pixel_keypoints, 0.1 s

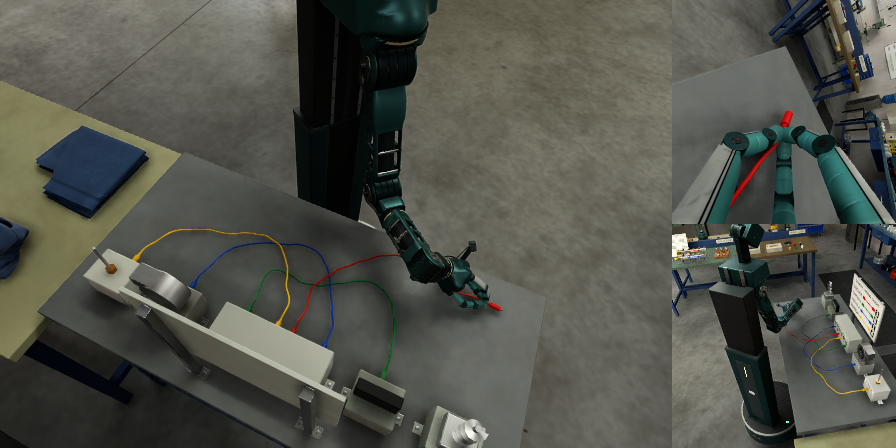R 387 199 1087, 75 59 29, -8 52 -85, 0, tips 0 -9 152, 3 2 152, -8 4 152. Base. Camera 1032, 5 -55 -83

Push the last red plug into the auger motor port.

R614573499643606501646616494t500515491i483490487m517490489 B500500500
